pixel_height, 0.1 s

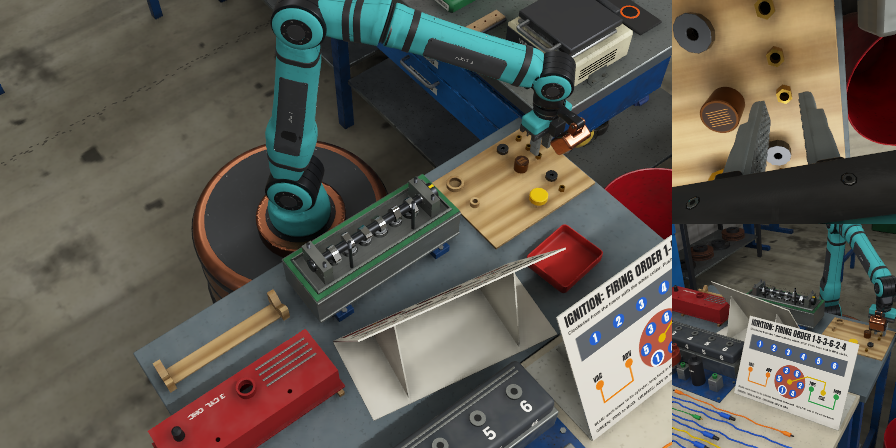R 373 1503 1278, 0 100 0, 81 0 58, 25. Camera 1553, -6 81 58, 100 7 0

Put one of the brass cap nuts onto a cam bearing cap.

R539149036500500500500
